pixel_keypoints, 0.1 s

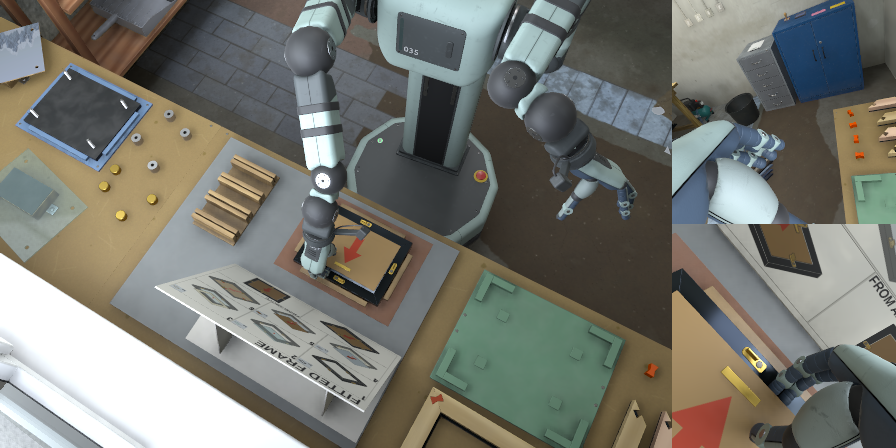R -16 81 1292, 27 9 96, -45 89 5, 25, tips 13 20 105, 20 58 105, 5 59 105, -8 34 56. L 413 -17 939, 6 74 67, -100 4 5, 81, tips 13 10 103, 18 -89 104, 3 -89 105, -11 -90 102. Base. Camera 1265, -6 -39 -92

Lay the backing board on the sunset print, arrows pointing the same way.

R473555498496542498485573498t500500500i500501500m500501500r500500501 L774391500 B500500500
